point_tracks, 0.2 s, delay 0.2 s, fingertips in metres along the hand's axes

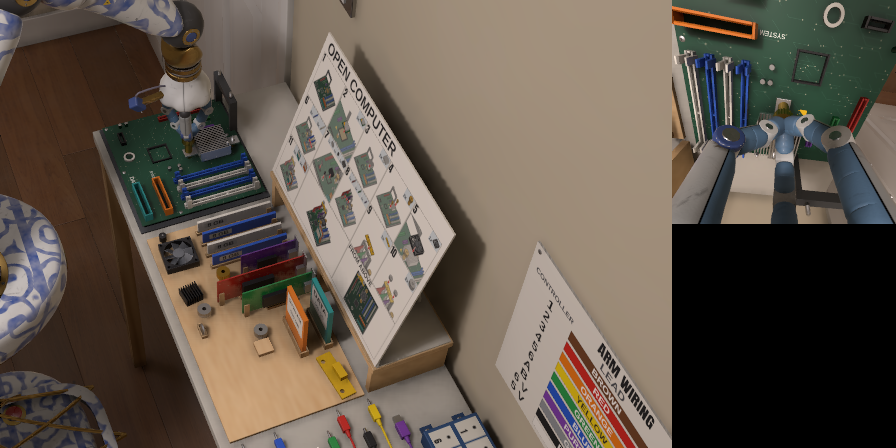R -261 -163 1939, -6 61 79, -6 -79 61, 0, tips 0 -6 146, 6 3 146, -5 4 146. Base. Camera 1516, 6 -62 -78
0: (183.6, 82.0, 1.844)
1: (186.8, 134.8, 1.932)
2: (187.1, 126.4, 1.945)
3 thumb: (0.000, -0.006, 0.146)
4 index: (0.006, 0.003, 0.146)
5 middle: (-0.005, 0.004, 0.146)
base: (0.000, 0.000, 0.000)

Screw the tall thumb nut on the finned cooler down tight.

0: (183.3, 85.0, 1.849)
1: (169.5, 141.6, 1.929)
2: (202.9, 125.4, 1.958)
3 thumb: (0.000, 0.026, 0.120)
4 index: (-0.032, -0.018, 0.105)
5 middle: (0.031, -0.018, 0.105)
